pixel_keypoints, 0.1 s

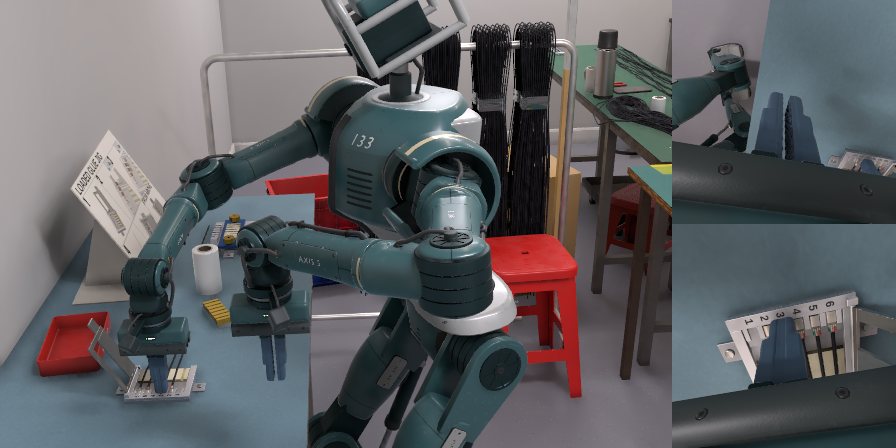R -302 277 1404, 4 92 39, -100 4 1, 0. L -89 216 1200, 5 92 39, -100 5 1, 5. Base. Camera 1598, -4 -92 -39

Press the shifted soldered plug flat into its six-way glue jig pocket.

R318643501332733501321734501 L433609500429717500449716500 B500500500
